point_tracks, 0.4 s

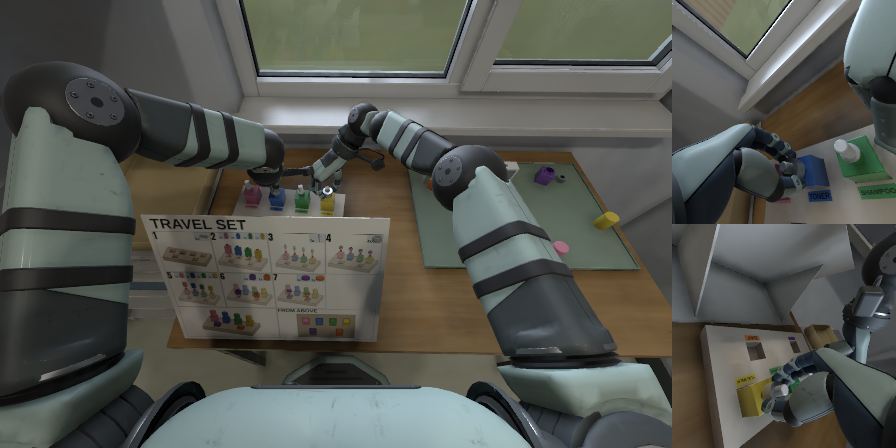R -24 -85 699, 0 53 85, -92 34 -22, 21, tips 13 20 105, 20 53 106, 5 54 106, -8 34 55. L -161 -96 705, 0 53 85, 40 77 -49, 20, tips 12 -21 105, 20 -53 106, 5 -54 106, -8 -33 56. Base. Head 0 57. Camera 1399, 0 -54 -84
0: (324.5, 155.9, 0.597)
1: (333.1, 187.8, 0.703)
2: (318.7, 192.7, 0.695)
3: (0.013, 0.020, 0.105)
4: (0.020, 0.053, 0.106)
5: (0.005, 0.054, 0.106)
6: (-0.008, 0.034, 0.055)
10: (263.2, 151.7, 0.603)
11: (276.0, 191.8, 0.695)
12: (271.5, 181.0, 0.715)
13: (0.012, -0.021, 0.105)
14: (0.020, -0.053, 0.106)
15: (0.005, -0.054, 0.106)
16: (-0.008, -0.033, 0.056)
base: (0.000, 0.000, 0.000)
head: (0.000, 1.000)

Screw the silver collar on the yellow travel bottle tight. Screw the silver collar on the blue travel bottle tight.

0: (324.8, 156.3, 0.597)
1: (330.8, 190.1, 0.700)
2: (321.7, 191.1, 0.698)
3: (0.013, 0.032, 0.102)
4: (0.019, 0.047, 0.104)
5: (0.005, 0.052, 0.104)
6: (-0.008, 0.034, 0.053)
10: (263.3, 151.9, 0.605)
11: (273.9, 190.0, 0.700)
12: (273.8, 183.1, 0.713)
13: (0.014, -0.034, 0.101)
14: (0.019, -0.046, 0.104)
15: (0.005, -0.047, 0.103)
16: (-0.008, -0.034, 0.052)
